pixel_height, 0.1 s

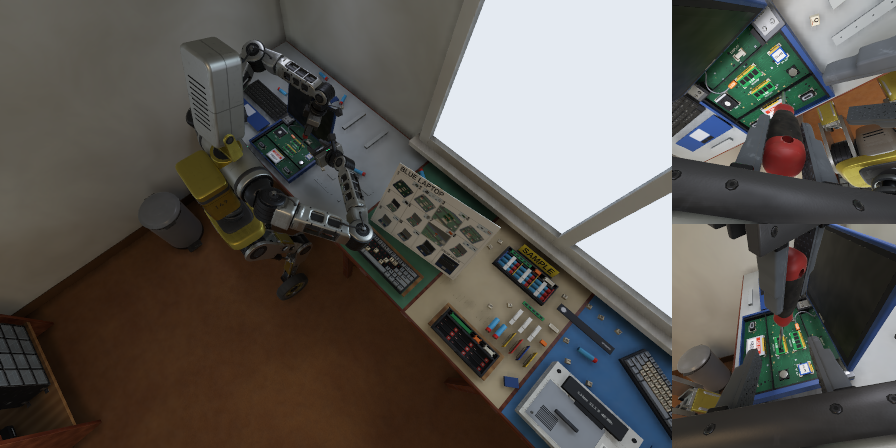R -109 1060 834, -57 38 73, 79 1 61, 51. L -136 1030 896, -36 93 6, -17 -1 -98, 31. Base. Camera 1268, -2 91 41, 100 2 0

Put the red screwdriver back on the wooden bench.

R315145208 L306129236501466506491 B500500500
